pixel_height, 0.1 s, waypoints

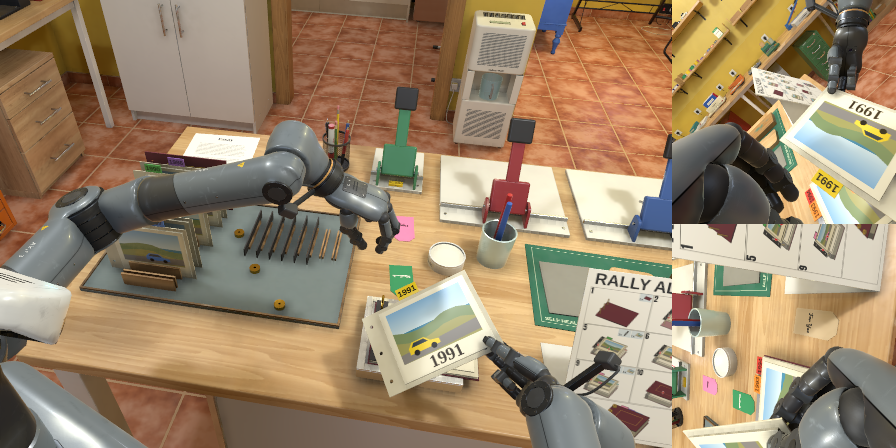R 268 673 489, -59 5 81, 47 83 29, 0, tips 17 39 123, 24 55 124, 6 54 124, -14 42 56. L 76 601 646, 17 98 9, -97 16 16, 13, tips 17 -32 123, 25 -62 125, 6 -61 125, -13 -41 66. Base. Camera 870, 2 65 76, 100 -3 0

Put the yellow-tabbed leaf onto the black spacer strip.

R491342185486517512500t504529486i499485493m500486492r500499500 L373246244515522508499t499499500i500500500r500500500 B500500500
